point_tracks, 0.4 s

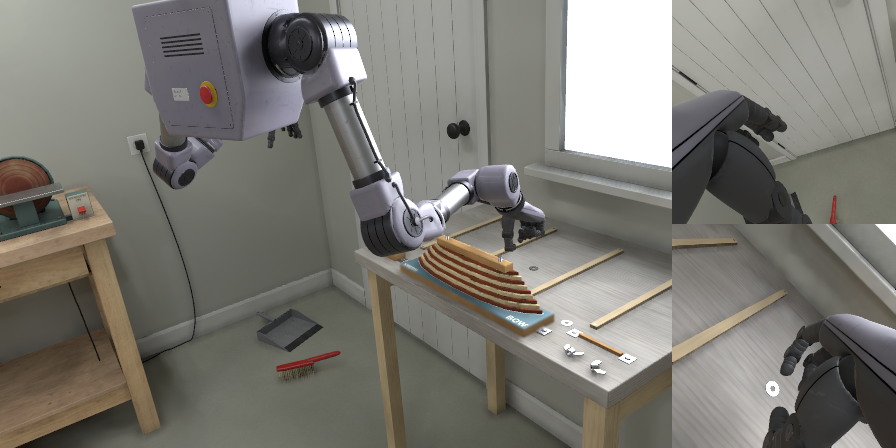R 433 55 1341, 13 92 36, 72 -34 61, 19, tips 15 23 108, 23 70 109, 5 44 74, -11 40 66, -27 38 59. L -160 -261 1744, 13 92 37, -65 36 -67, 96, tips 15 12 123, 26 -105 124, 5 -106 125, -16 -106 122, -39 -100 104. Base. Camera 661, -13 -92 -36
0: (517.0, 198.7, 1.298)
1: (513.3, 249.2, 1.329)
2: (521.8, 243.3, 1.353)
3: (0.015, 0.023, 0.108)
4: (0.023, 0.070, 0.109)
5: (0.005, 0.044, 0.074)
6: (-0.011, 0.040, 0.066)
7: (-0.027, 0.038, 0.059)
10: (276.8, 99.4, 1.700)
11: (269.6, 143.3, 1.705)
12: (296.3, 133.6, 1.783)
13: (0.015, 0.012, 0.123)
14: (0.026, -0.105, 0.124)
15: (0.005, -0.106, 0.125)
16: (-0.016, -0.106, 0.122)
17: (-0.039, -0.100, 0.104)
base: (0.000, 0.000, 0.000)

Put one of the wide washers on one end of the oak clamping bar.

0: (524.6, 203.0, 1.309)
1: (520.8, 253.0, 1.340)
2: (529.0, 247.0, 1.364)
6: (-0.011, 0.040, 0.065)
7: (-0.027, 0.038, 0.060)
10: (276.9, 99.5, 1.700)
11: (269.8, 143.3, 1.705)
12: (296.4, 133.6, 1.783)
17: (-0.040, -0.100, 0.104)
